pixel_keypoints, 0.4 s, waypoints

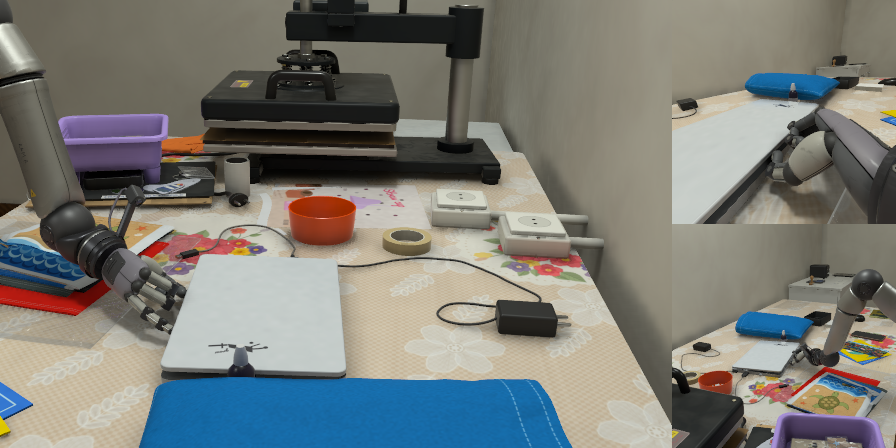R -187 97 897, 83 50 25, 20 15 -97, 0, tips 13 23 91, 17 32 57, 5 37 62, -13 109 93. Camera 430, 2 -94 -35

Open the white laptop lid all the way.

R266541496353604502353612497t501500500i500499500m501500500r500500500
